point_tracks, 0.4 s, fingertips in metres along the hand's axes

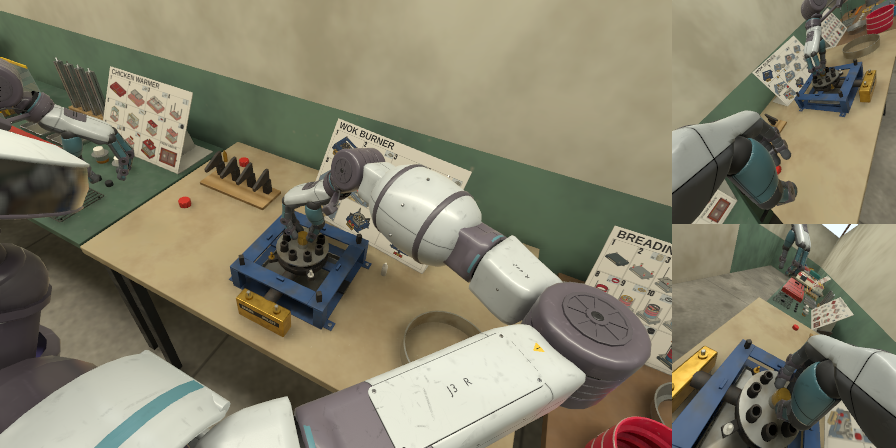R -80 22 887, -7 74 67, -85 -40 36, 16, tips 19 39 152, 35 74 154, 8 76 154. L -544 -121 863, -7 73 68, -89 26 -38, 37, tips 22 -29 154, 34 -87 155, 9 -86 154. Base. Camera 768, 6 -73 -68
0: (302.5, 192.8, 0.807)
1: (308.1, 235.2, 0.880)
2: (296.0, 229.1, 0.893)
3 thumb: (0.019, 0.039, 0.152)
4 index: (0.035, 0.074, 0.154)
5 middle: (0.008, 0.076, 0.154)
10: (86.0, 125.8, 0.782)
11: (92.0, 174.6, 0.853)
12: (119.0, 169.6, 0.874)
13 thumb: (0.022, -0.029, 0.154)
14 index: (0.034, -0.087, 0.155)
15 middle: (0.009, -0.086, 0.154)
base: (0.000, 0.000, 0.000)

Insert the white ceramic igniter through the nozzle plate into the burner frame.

0: (302.4, 192.6, 0.806)
1: (304.8, 234.0, 0.881)
2: (299.5, 229.4, 0.892)
3 thumb: (0.027, 0.075, 0.137)
4 index: (0.031, 0.057, 0.148)
5 middle: (0.007, 0.057, 0.145)
10: (86.0, 125.8, 0.783)
11: (92.0, 174.6, 0.853)
12: (119.0, 169.6, 0.874)
13 thumb: (0.021, -0.029, 0.154)
15 middle: (0.009, -0.087, 0.155)
